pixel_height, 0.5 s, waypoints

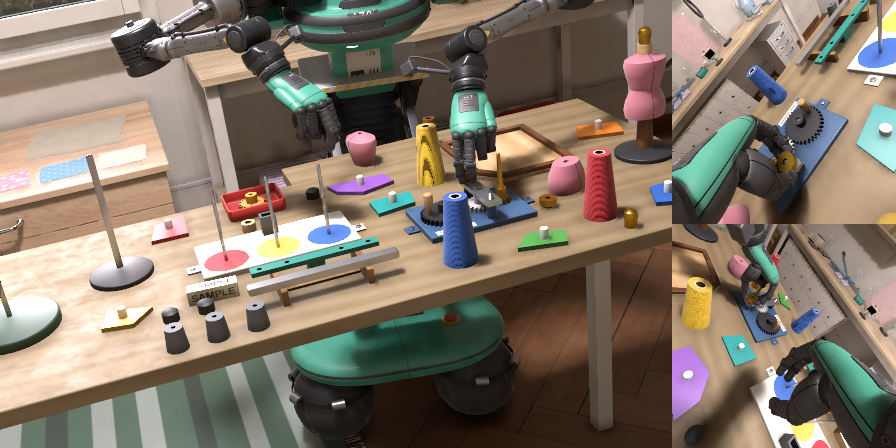R -110 531 1481, 0 100 0, 78 0 -63, 30, tips 15 24 125, 24 69 125, 6 69 126, -10 40 66, -22 39 60. L 142 608 1456, 0 100 1, 12 -1 99, 21, tips 15 -29 124, 24 -66 126, 5 -65 125, -10 -40 59, -21 -41 53. Camera 671, -6 42 91, 99 14 0

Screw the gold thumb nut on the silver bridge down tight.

R316144139500500500501t500500500m501500499r500500500l500500500 L465169064499595501485t500492498i499506499m501504499r499498497l500500499
